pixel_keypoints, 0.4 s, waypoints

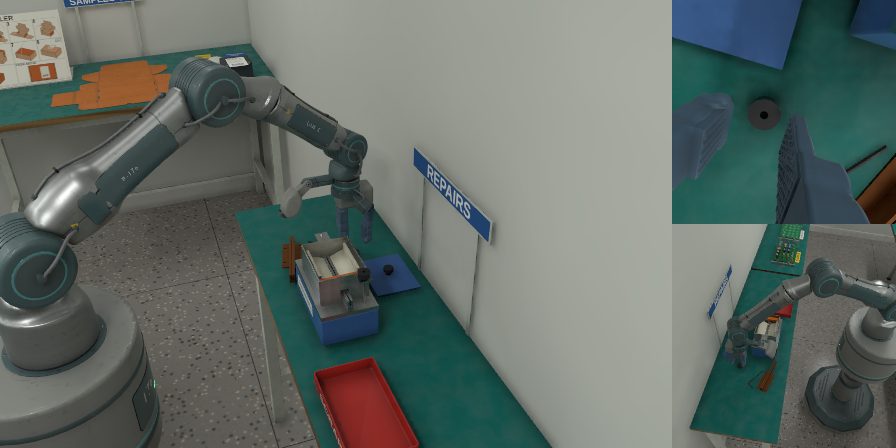R 27 41 1538, 3 85 52, -96 18 -23, 36. Base. Camera 898, -3 -85 -53

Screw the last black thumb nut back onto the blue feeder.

R512480514521542513500546513
